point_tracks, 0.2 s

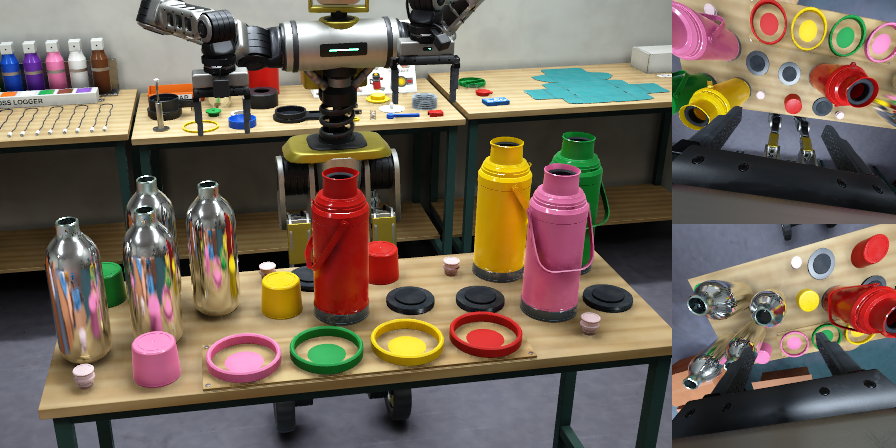R -232 -198 1754, 1 91 41, 99 -7 13, 84. L 185 -267 1781, 1 91 41, -100 4 -6, 110. Base. Camera 973, -1 -91 -41
0: (218.8, 70.1, 1.705)
1: (197.4, 128.8, 1.747)
2: (248.1, 125.9, 1.761)
10: (424.7, 38.6, 1.731)
11: (392.3, 96.9, 1.777)
12: (453.7, 94.8, 1.784)
base: (0.000, 0.000, 0.000)

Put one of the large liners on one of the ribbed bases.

0: (210.3, 89.2, 1.728)
1: (191.9, 146.6, 1.771)
2: (237.1, 143.8, 1.783)
10: (424.8, 38.6, 1.731)
11: (392.4, 96.9, 1.777)
12: (453.8, 94.9, 1.784)
